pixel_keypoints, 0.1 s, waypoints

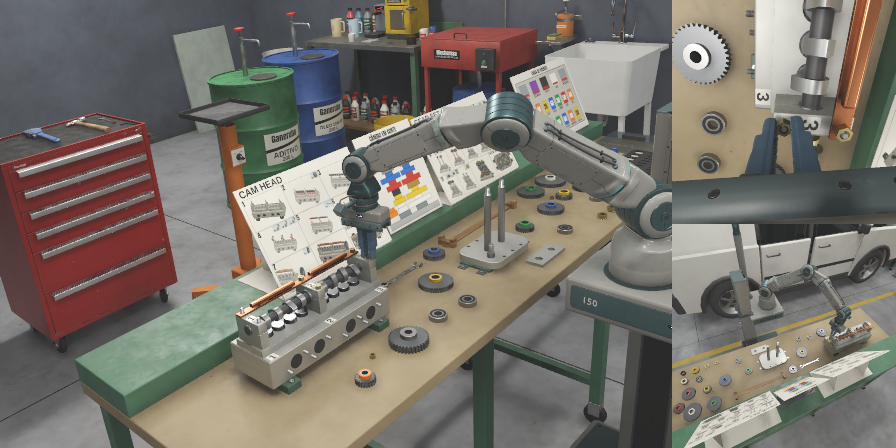R 79 70 1651, 10 92 39, -82 -15 56, 12. Base. Camera 906, -9 -91 -40

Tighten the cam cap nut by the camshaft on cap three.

R527473498536546494526538503 B500500500
